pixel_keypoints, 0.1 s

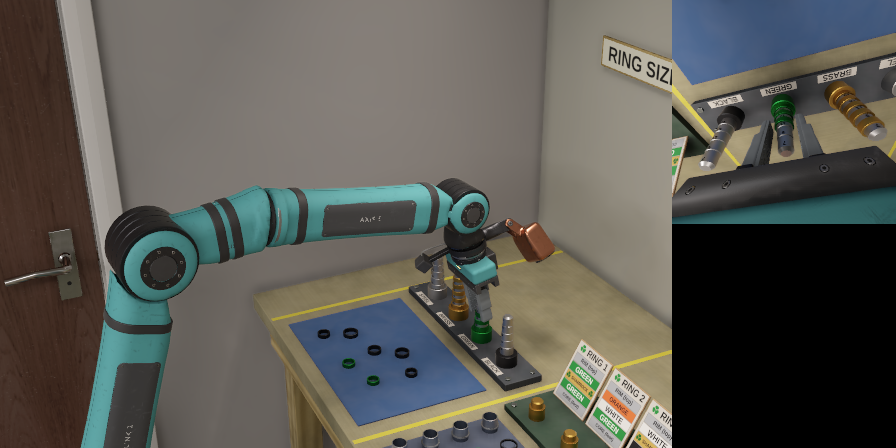R 267 158 1804, 24 84 48, -36 -38 85, 32. Camera 999, -4 -90 -43

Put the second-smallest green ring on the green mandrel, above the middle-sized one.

R617548494
